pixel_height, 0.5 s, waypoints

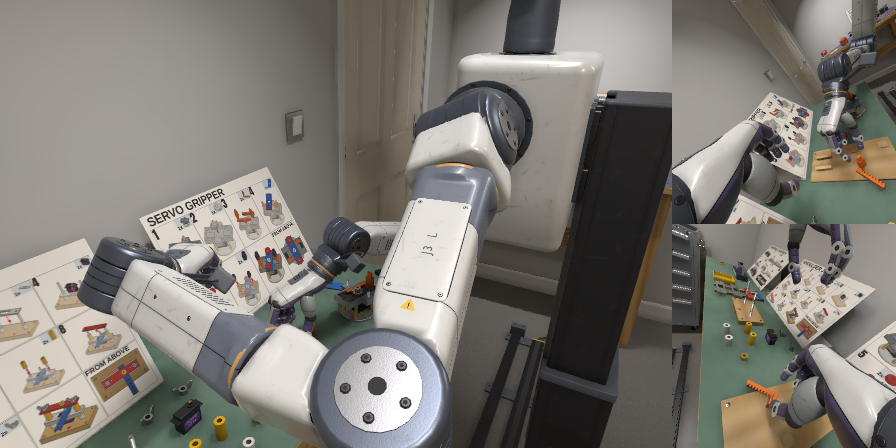R -95 523 663, -9 95 -30, -94 -18 -29, 19, tips 15 23 124, 15 70 126, 7 43 74, -10 40 66, -21 39 60. L -205 375 588, 3 92 40, -9 40 -91, 40, tips 15 -19 124, 21 -74 125, 4 -74 125, -12 -75 122, -28 -77 109. Base. Camera 596, 0 39 92, 100 1 0

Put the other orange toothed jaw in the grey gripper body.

R289358033501501498501t500500500i500500500m500500500r500500500l500500500 L208296222500500500499t500500500i500501500m500500500r500500500l500499500 B500500500
